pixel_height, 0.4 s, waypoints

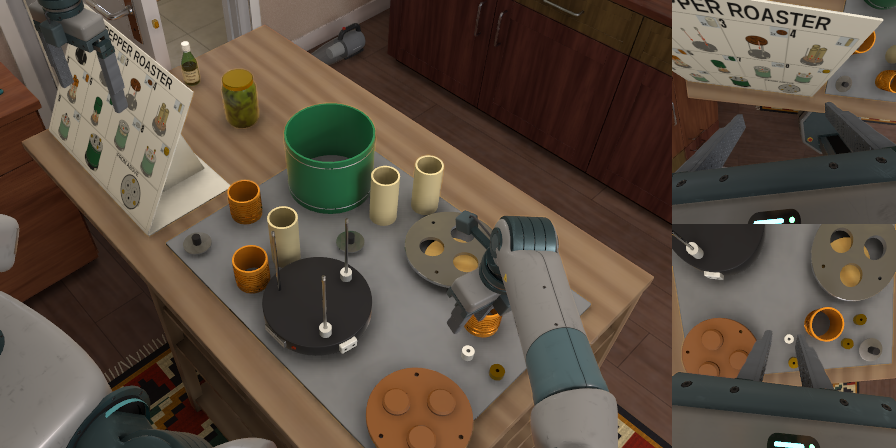R 206 926 613, -13 97 20, 87 1 50, 38. L -451 758 997, 0 100 0, 84 0 -54, 128. Base. Camera 1056, -1 75 66, 100 1 0

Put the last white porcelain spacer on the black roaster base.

R469344045504505501500 L091090298 B500500500
